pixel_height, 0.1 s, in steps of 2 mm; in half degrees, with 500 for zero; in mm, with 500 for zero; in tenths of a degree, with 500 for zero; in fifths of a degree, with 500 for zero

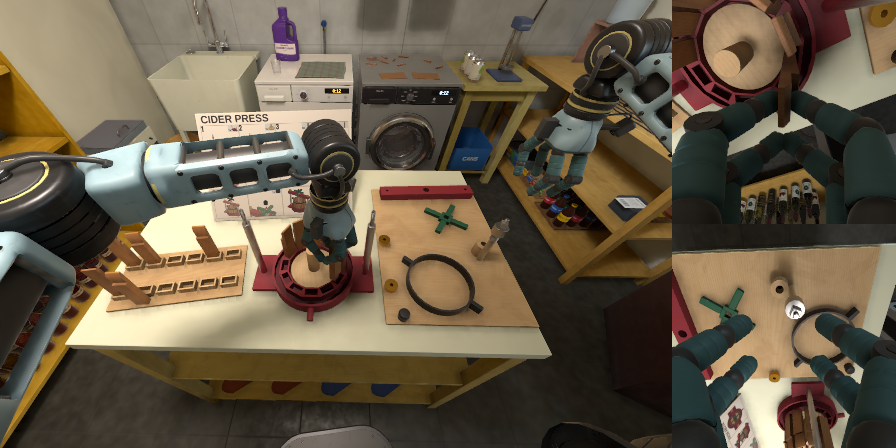R 396 323 412, -1 100 -1, -5 -1 -100, 45, tips 19 -30 131, 19 30 131, -19 30 131, -19 -30 131. L -15 411 302, -3 100 0, 89 3 -46, 2, tips 19 10 130, 19 -9 130, -19 -5 130, -19 5 130. Base. Head -6 48. Camera 1426, 0 74 67, 100 0 0

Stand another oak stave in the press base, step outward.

R534179552500500500499t500499500i500500500m500500500r500500500 L332252502500507499498t500487493i500522488m500520488r500480488 B500500500
